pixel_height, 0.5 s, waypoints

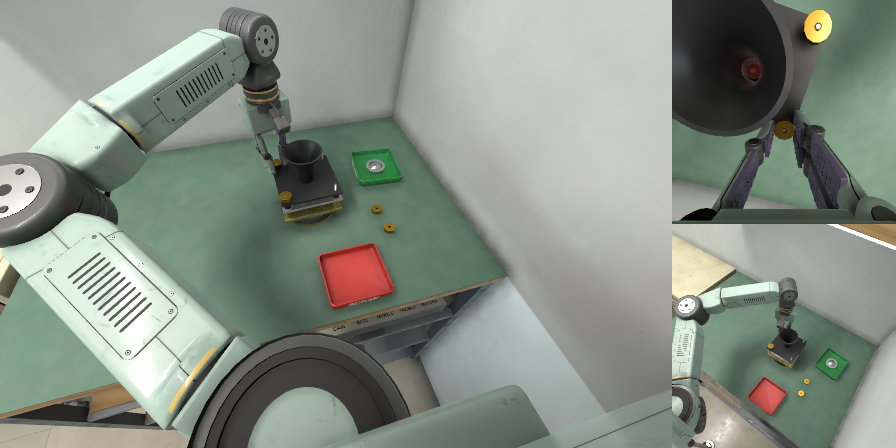R -138 401 501, 0 100 0, -83 0 -56, 24. Base. Head -15 52. Camera 519, 0 79 62, 100 0 0

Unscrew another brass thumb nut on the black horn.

R275159118500372500491 B500500500
